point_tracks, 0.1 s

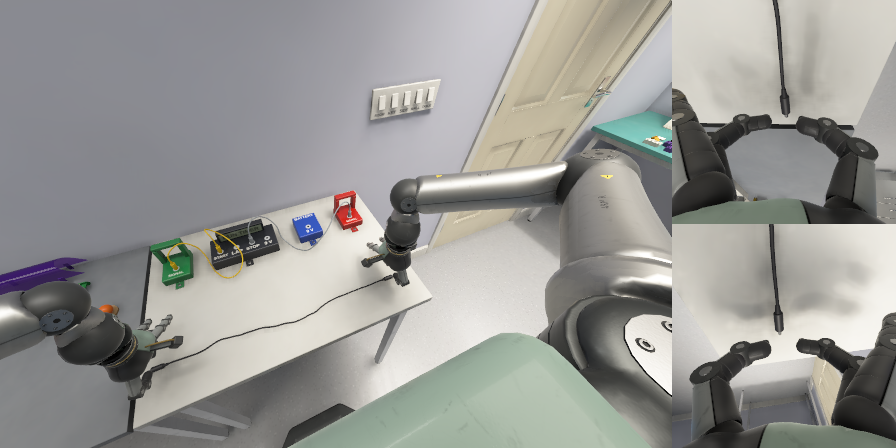R 167 140 742, 8 56 83, -39 -74 54, 26, tips 0 -23 129, 23 102 129, 0 21 131, -23 102 129. L -429 329 573, -17 63 76, 23 77 -59, 25, tips 0 22 129, 23 -103 129, 0 -21 131, -23 -100 131. Base. Camera 1479, 0 -68 -73
0: (395.4, 250.8, 0.643)
1: (394.6, 275.9, 0.729)
2: (386.7, 263.0, 0.754)
3: (0.000, -0.023, 0.129)
4: (0.023, 0.102, 0.129)
5: (0.000, 0.021, 0.131)
6: (-0.023, 0.102, 0.129)
10: (125.9, 352.6, 0.482)
11: (148.3, 375.5, 0.559)
12: (152.6, 353.8, 0.586)
13: (0.000, 0.022, 0.129)
14: (0.023, -0.103, 0.129)
15: (0.000, -0.021, 0.131)
16: (-0.023, -0.100, 0.131)
base: (0.000, 0.000, 0.000)

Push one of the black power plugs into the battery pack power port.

0: (393.1, 253.6, 0.651)
1: (392.5, 278.4, 0.737)
2: (384.9, 265.5, 0.762)
5: (0.000, 0.021, 0.130)
10: (133.1, 351.8, 0.493)
11: (153.8, 374.9, 0.570)
12: (156.7, 353.8, 0.596)
14: (0.023, -0.102, 0.129)
16: (-0.023, -0.103, 0.128)
